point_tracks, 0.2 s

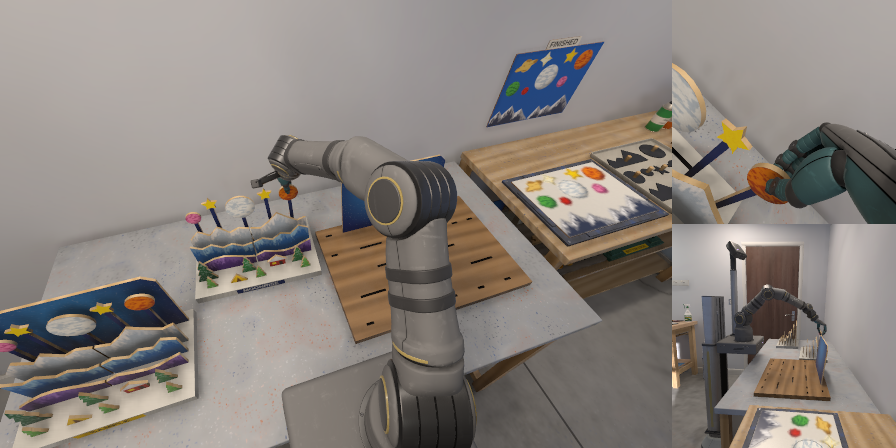R -131 -95 813, 2 62 78, -27 -75 60, 1, tips 13 32 104, 18 45 105, 4 46 106. Base. Head -18 49. Camera 760, 0 -66 -75
0: (278.1, 150.8, 0.719)
1: (286.5, 189.9, 0.807)
2: (285.1, 184.5, 0.820)
3: (0.013, 0.032, 0.104)
4: (0.018, 0.045, 0.105)
5: (0.004, 0.046, 0.106)
base: (0.000, 0.000, 0.000)
head: (-0.314, 0.855)

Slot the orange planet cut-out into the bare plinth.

0: (278.1, 151.8, 0.722)
1: (286.5, 190.5, 0.810)
2: (285.1, 185.4, 0.823)
3: (0.015, 0.044, 0.100)
4: (0.017, 0.038, 0.101)
5: (0.004, 0.040, 0.103)
